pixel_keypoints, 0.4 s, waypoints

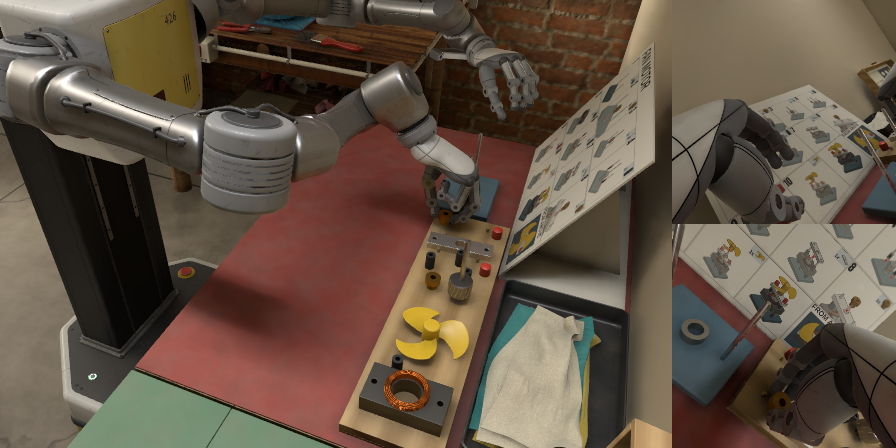R 190 -21 1027, -4 82 56, 95 21 -25, 15, tips 16 34 134, 25 63 136, 7 66 135, -11 46 61. L 339 -227 1171, 18 98 -12, -34 17 93, 39, tips 14 -23 134, 25 -79 136, 7 -79 135, -11 -80 132. Base. Camera 677, 1 -78 -63

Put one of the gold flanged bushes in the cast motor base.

R623352474606448474618451478t501513496i499494498m500494497r500501500 L658240500t500500500m500500500 B500500500
